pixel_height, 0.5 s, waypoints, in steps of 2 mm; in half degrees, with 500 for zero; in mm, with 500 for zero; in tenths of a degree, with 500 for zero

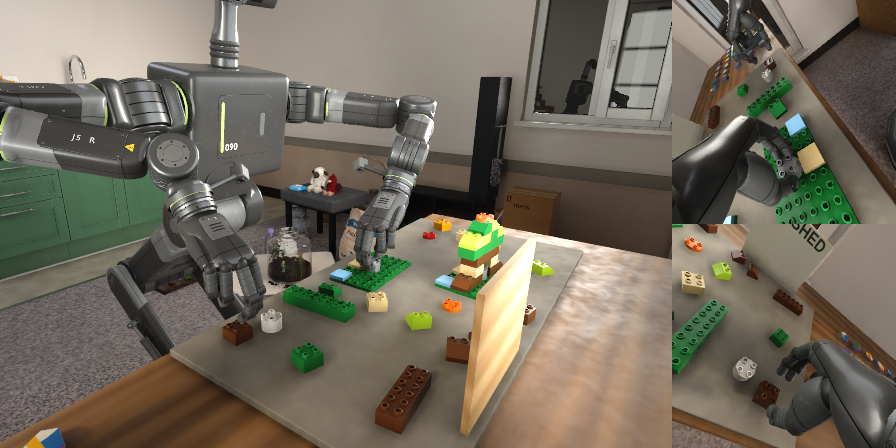R -143 310 566, 0 100 0, 76 0 -65, 40, tips 15 19 124, 24 74 125, 6 75 125, -10 40 66, -21 39 60. L 75 337 806, 0 100 0, 56 1 83, 23, tips 15 -27 124, 24 -65 125, 6 -65 124, -10 -43 56, -22 -42 51. Base. Camera 1117, 0 31 95, 100 -1 0

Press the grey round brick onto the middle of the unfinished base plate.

R235310399500500500499t500500500i500500500m500500500r500500500l500500499 L371262386501500500485t505467487i497518494m500513495r499500500l500500500 B500500500
